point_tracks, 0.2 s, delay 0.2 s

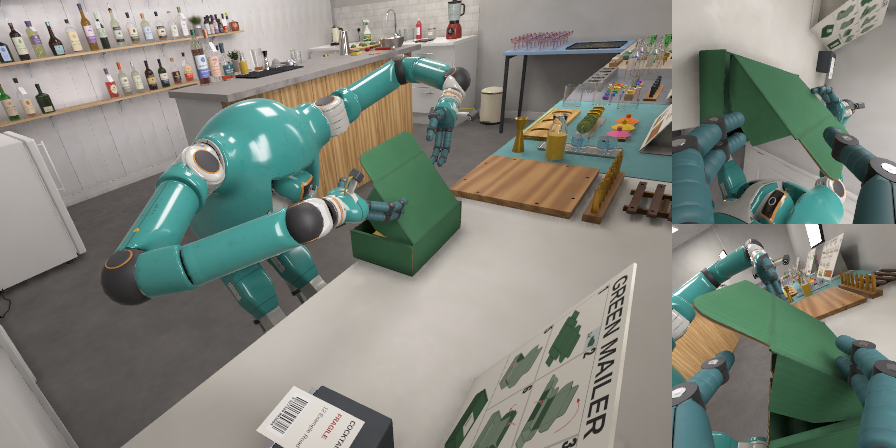R 90 -67 859, 63 -28 73, 73 53 -43, 103, tips 0 -60 146, 12 59 147, -12 61 147. L 244 -188 998, -36 86 -37, -36 -50 -79, 79, tips 0 49 145, 12 -47 147, -12 -47 147. Base. Camera 1326, -11 -88 -47
0: (342.5, 205.6, 0.772)
1: (355.3, 178.1, 0.886)
2: (399.7, 206.2, 0.833)
3: (0.000, -0.060, 0.146)
4: (0.012, 0.059, 0.147)
5: (-0.012, 0.061, 0.147)
10: (445.0, 111.5, 1.042)
11: (429.3, 134.3, 0.959)
12: (435.7, 159.9, 1.037)
13: (0.000, 0.049, 0.145)
14: (0.012, -0.047, 0.147)
15: (-0.012, -0.047, 0.147)
base: (0.000, 0.000, 0.000)

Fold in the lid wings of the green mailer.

0: (339.8, 203.7, 0.774)
1: (349.0, 174.0, 0.893)
2: (401.5, 207.3, 0.830)
3: (0.000, -0.077, 0.145)
4: (0.012, 0.074, 0.146)
5: (-0.012, 0.085, 0.143)
10: (445.7, 79.7, 0.973)
11: (445.6, 116.0, 0.902)
12: (435.8, 134.0, 1.002)
13: (0.000, 0.050, 0.145)
14: (0.012, -0.048, 0.147)
15: (-0.012, -0.048, 0.147)
